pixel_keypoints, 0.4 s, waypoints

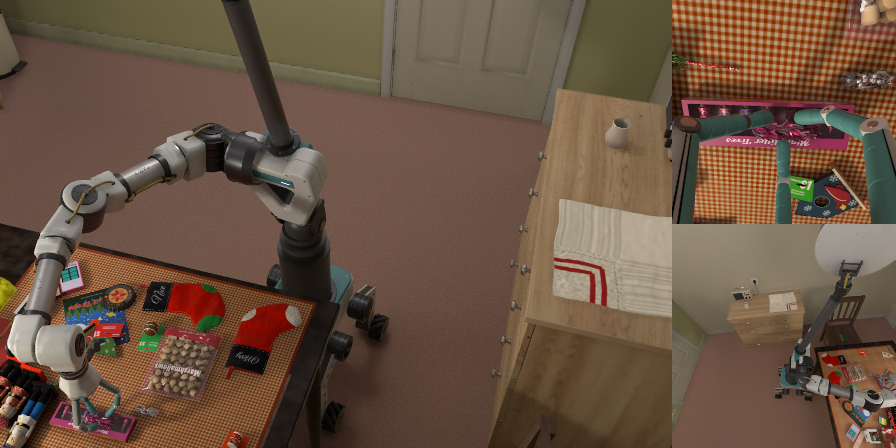R -542 440 1595, 0 69 72, 75 48 -46, 28, tips 0 -20 198, 17 9 199, -19 10 199. Base. Camera 2228, -1 -69 -72

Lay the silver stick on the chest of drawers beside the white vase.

R251730481257759485273785480t500491501i508505501m495503500
